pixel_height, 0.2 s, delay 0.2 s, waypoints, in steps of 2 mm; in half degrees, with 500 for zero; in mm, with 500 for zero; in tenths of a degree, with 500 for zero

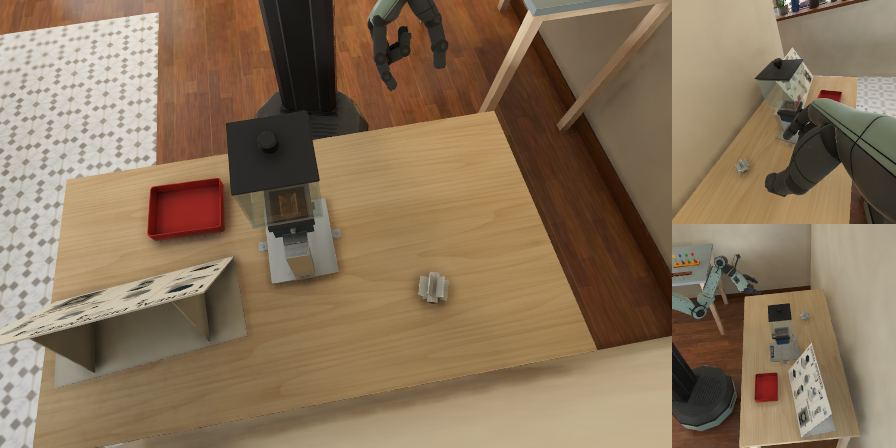R 123 489 496, 36 69 -62, -92 19 -33, 45, tips 20 13 149, 20 101 150, 8 53 90, -13 48 80. Base. Camera 1679, -2 92 39, 100 3 0

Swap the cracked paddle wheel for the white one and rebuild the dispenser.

R370077612503509509478t500514500i500483500m500500500r500500500 B499500500
